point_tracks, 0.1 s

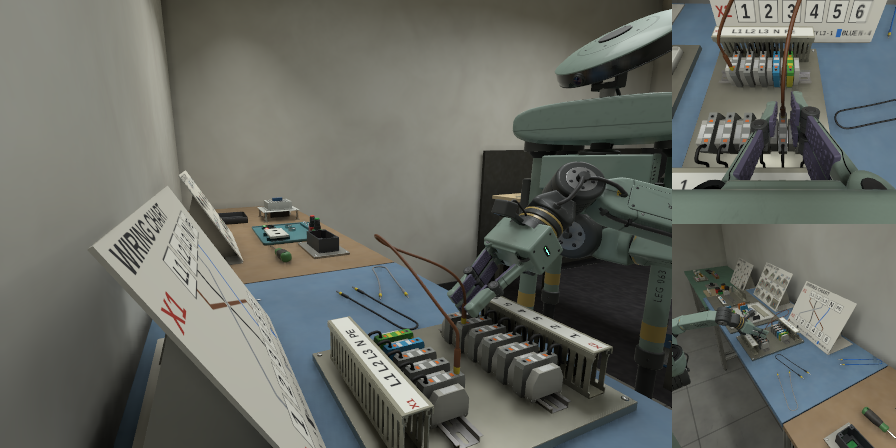R 198 113 505, -72 68 -15, -36 -18 92, 16. Base. Camera 307, -2 -98 -19
0: (520.3, 243.6, 0.523)
1: (477.9, 304.3, 0.488)
2: (460.2, 294.9, 0.522)
base: (0.000, 0.000, 0.000)

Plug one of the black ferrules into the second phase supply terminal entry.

0: (526.2, 226.8, 0.525)
1: (485.6, 287.3, 0.491)
2: (467.3, 278.9, 0.524)
